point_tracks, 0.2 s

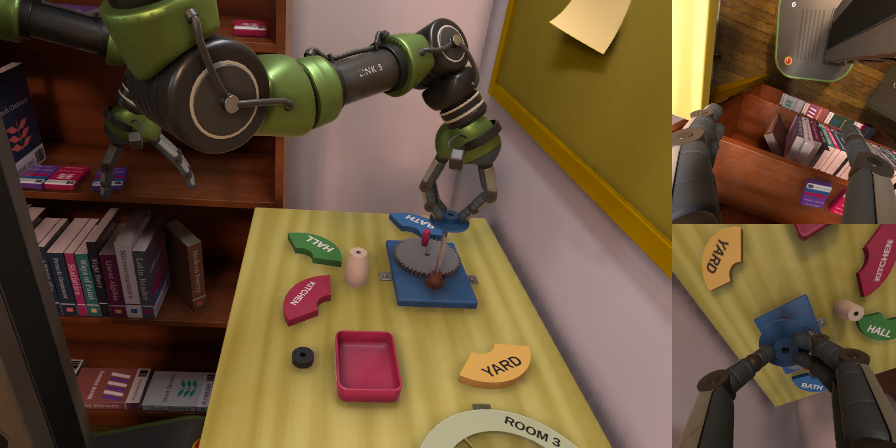R 180 -20 767, -7 85 52, -94 -22 24, 18, tips 0 -18 145, 12 18 146, -12 17 147. L -339 -71 901, 2 84 54, -96 17 -23, 126, tips 0 75 145, 12 -74 147, -12 -74 147. Camera 1339, 7 -85 -51
0: (467.7, 136.4, 0.705)
1: (464.3, 212.6, 0.762)
2: (439.3, 207.3, 0.772)
3: (0.000, -0.018, 0.145)
4: (0.012, 0.018, 0.146)
5: (-0.012, 0.017, 0.147)
10: (131.3, 120.5, 0.837)
11: (104.6, 190.0, 0.885)
12: (188.8, 177.6, 0.918)
13: (0.000, 0.075, 0.145)
14: (0.012, -0.074, 0.147)
15: (-0.012, -0.074, 0.147)

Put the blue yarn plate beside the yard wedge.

0: (471.5, 156.5, 0.659)
1: (462.3, 234.9, 0.718)
2: (445.8, 231.2, 0.723)
3: (0.000, -0.013, 0.143)
4: (0.012, 0.013, 0.145)
5: (-0.012, 0.012, 0.146)
10: (131.2, 120.5, 0.836)
11: (104.4, 190.1, 0.884)
12: (188.7, 177.6, 0.918)
